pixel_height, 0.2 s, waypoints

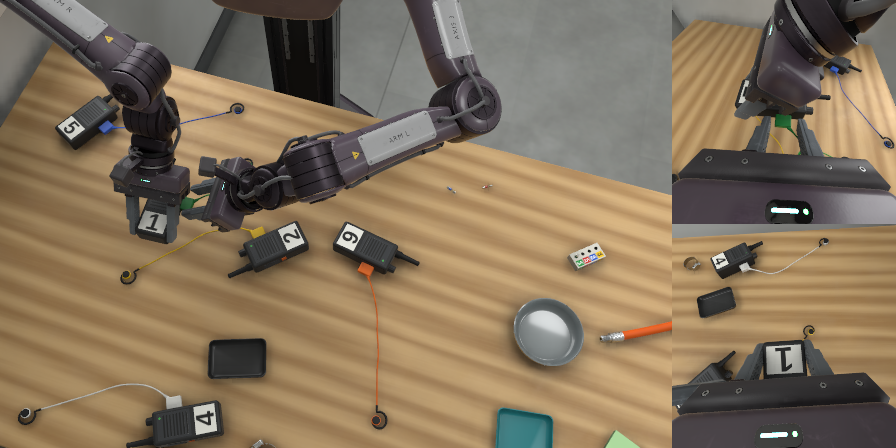R -310 1005 441, -13 82 -56, -97 0 23, 55. L -242 994 488, -75 64 18, 23 0 97, 37. Base. Camera 1127, 0 91 41, 100 0 0

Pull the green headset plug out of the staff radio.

R152229123500502499490 L190202125500499500500
